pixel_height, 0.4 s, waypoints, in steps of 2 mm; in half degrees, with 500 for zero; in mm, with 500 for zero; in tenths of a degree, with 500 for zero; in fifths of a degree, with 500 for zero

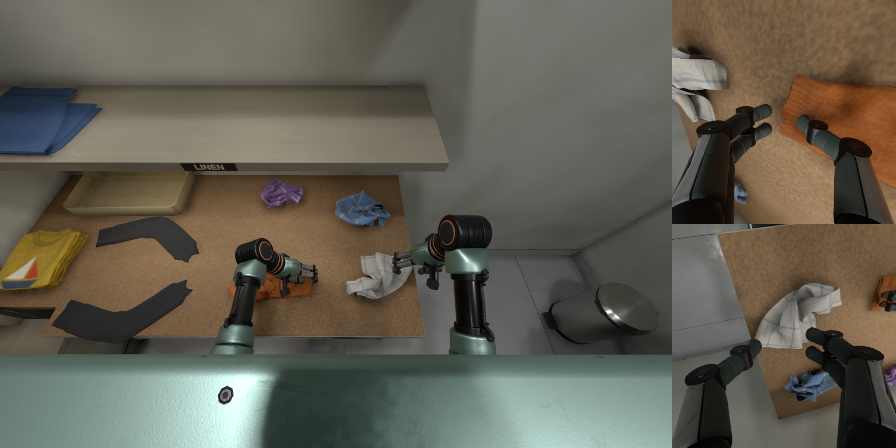R 201 646 260, -17 98 8, -98 -18 9, 49, tips 0 -34 146, 12 32 146, -12 32 146. L -93 783 280, 46 88 4, -88 47 -8, 27, tips 0 23 146, 12 -21 146, -12 -21 146. Base. Head 0 58. Camera 1618, 0 85 53, 100 0 0

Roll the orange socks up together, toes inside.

R409268486t500500500i500500500m500501500 L302275432500500500499t500499499i500499500m500500500 B500500500 E500500
